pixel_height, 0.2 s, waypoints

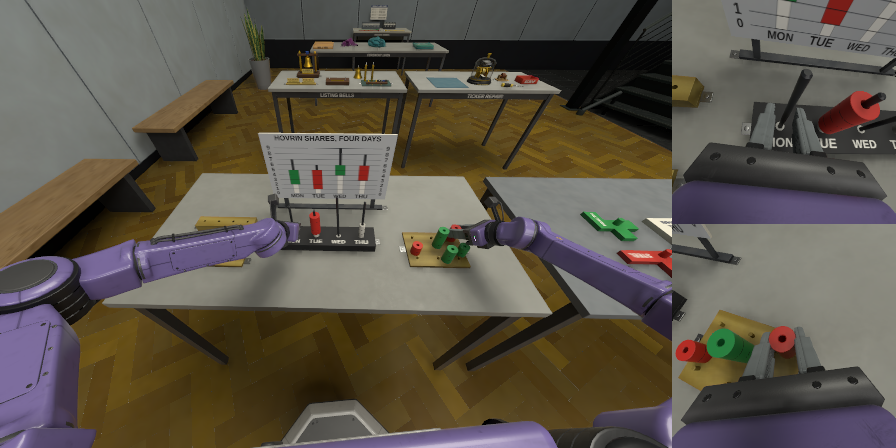R 398 556 502, -35 67 66, 89 0 46, 31. L -143 530 500, 10 63 77, 99 0 -14, 27. Base. Head -4 46. Camera 608, 0 72 69, 100 0 0

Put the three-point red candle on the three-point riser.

R454229055500500500489 L289227088500500500500
